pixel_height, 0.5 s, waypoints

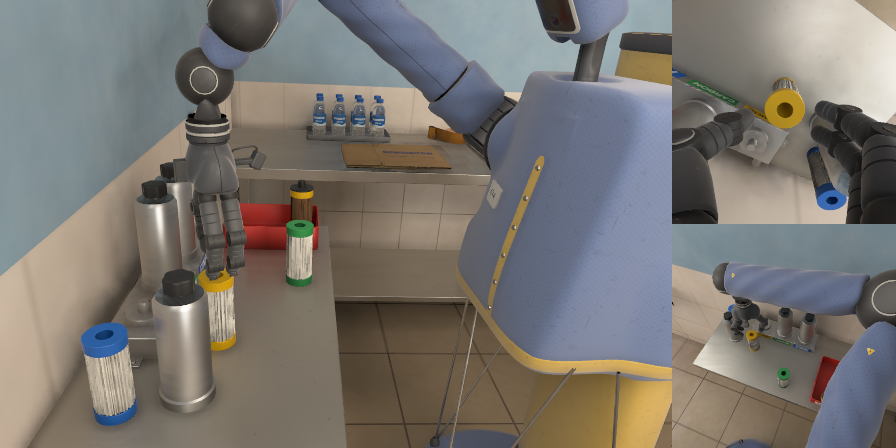R -172 348 695, 0 100 0, 47 0 -88, 64, tips 0 -44 176, 15 43 177, -15 43 178. Base. Camera 511, 2 39 92, 100 -5 0

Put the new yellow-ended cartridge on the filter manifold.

R214272128500500500490t500508500i500493500m500492500 B500500500
